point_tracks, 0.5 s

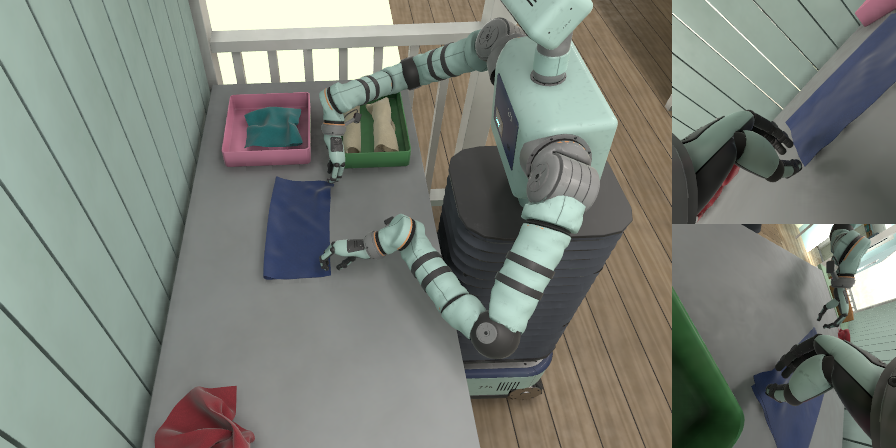R -13 -135 1457, -26 62 74, 22 78 -59, 20, tips 13 23 105, 18 56 105, 3 55 105. L -6 98 1266, -38 60 70, 93 22 30, 18, tips 13 -24 104, 18 -55 105, 3 -55 105. Base. Camera 1067, -2 -65 -76
0: (342.0, 141.3, 1.369)
1: (328.8, 168.4, 1.469)
2: (331.9, 179.0, 1.445)
3: (0.013, 0.023, 0.105)
4: (0.018, 0.056, 0.105)
5: (0.003, 0.055, 0.105)
10: (352.7, 234.3, 1.182)
11: (340.0, 265.6, 1.272)
12: (325.1, 262.4, 1.260)
13: (0.013, -0.024, 0.104)
14: (0.018, -0.055, 0.105)
15: (0.003, -0.055, 0.105)
base: (0.000, 0.000, 0.000)

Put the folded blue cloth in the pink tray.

0: (341.4, 137.8, 1.359)
1: (329.7, 165.8, 1.460)
2: (332.5, 176.3, 1.435)
4: (0.018, 0.057, 0.105)
10: (355.9, 232.7, 1.170)
11: (343.7, 264.5, 1.260)
12: (328.6, 261.4, 1.249)
